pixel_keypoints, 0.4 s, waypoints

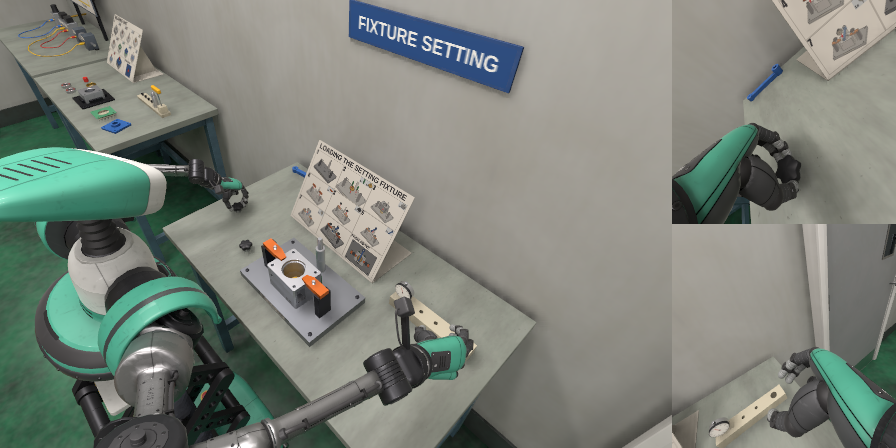R 201 212 763, 10 -5 99, 99 8 -10, 44, tips 15 17 124, 24 76 125, 7 77 125, -10 40 66, -21 39 59. L -367 -70 1441, 0 73 69, -74 46 -49, 31, tips 15 -23 124, 24 -69 126, 6 -69 125, -10 -40 60, -21 -40 54. Base. Camera 963, 0 -73 -68

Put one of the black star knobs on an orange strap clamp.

R612693500583656500619661500t500500500i500500500m500500500r500500500l500500500 L395426473397469476406463472t501482495i499510498m500508497r500500499l500499498 B500500500
